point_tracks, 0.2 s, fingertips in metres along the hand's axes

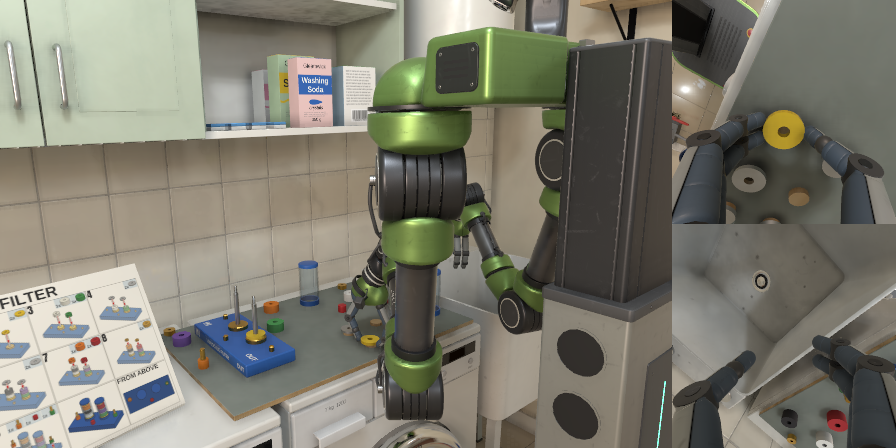R 369 100 1510, 4 90 43, -6 43 -90, 62, tips 0 -40 146, 12 39 147, -12 39 147. L 82 271 1195, 3 98 21, -89 -7 45, 40, tips 0 29 146, 12 -28 147, -12 -28 147. Base. Camera 546, -3 -98 -21
0: (459.4, 220.2, 1.458)
1: (454.7, 249.4, 1.547)
2: (458.9, 262.8, 1.473)
3 thumb: (0.000, -0.040, 0.146)
4 index: (0.012, 0.039, 0.147)
5 middle: (-0.012, 0.039, 0.147)
10: (368.6, 288.5, 1.170)
11: (357.8, 333.9, 1.209)
12: (380.8, 338.2, 1.182)
13 thumb: (0.000, 0.029, 0.146)
14 index: (0.012, -0.028, 0.147)
15 middle: (-0.012, -0.028, 0.147)
base: (0.000, 0.000, 0.000)

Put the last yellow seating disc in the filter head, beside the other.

3 thumb: (0.000, -0.041, 0.146)
10: (368.3, 288.5, 1.170)
11: (360.7, 334.5, 1.205)
12: (377.1, 337.6, 1.186)
13 thumb: (0.000, 0.025, 0.146)
14 index: (0.012, -0.025, 0.147)
15 middle: (-0.012, -0.022, 0.147)
